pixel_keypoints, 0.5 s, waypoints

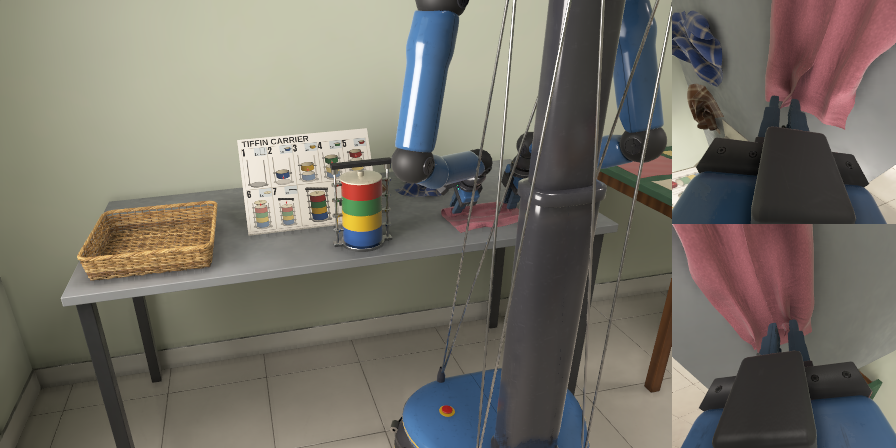R 554 -69 1707, -3 72 70, -20 -69 70, 16. L 375 -54 1671, -8 52 85, 18 85 -50, 16. Base. Camera 715, -4 -91 -42

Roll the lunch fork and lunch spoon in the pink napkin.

R686412498683471479673455497 L628426502626485476619466496 B500500500
